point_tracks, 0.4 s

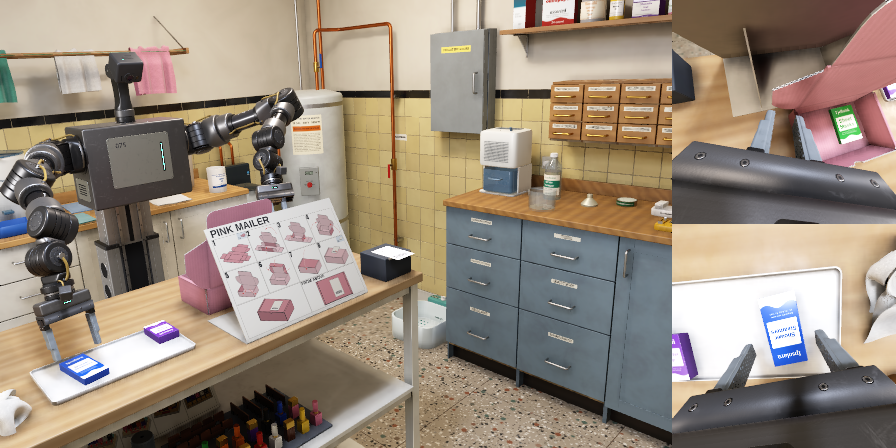R -586 278 1249, 25 96 10, -62 24 -74, 83. L -168 -6 1678, 23 91 -35, -95 13 -28, 26. Base. Camera 643, -5 -96 -28
0: (59.9, 295.7, 1.237)
1: (97.5, 336.9, 1.288)
2: (53.2, 355.6, 1.211)
10: (272.3, 186.1, 1.720)
11: (272.2, 222.0, 1.671)
12: (287.2, 220.0, 1.684)
base: (0.000, 0.000, 0.000)

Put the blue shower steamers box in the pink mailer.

0: (62.9, 313.1, 1.249)
1: (99.4, 353.4, 1.299)
2: (57.0, 372.4, 1.225)
10: (272.3, 186.2, 1.720)
11: (272.3, 222.1, 1.671)
12: (287.2, 220.1, 1.684)
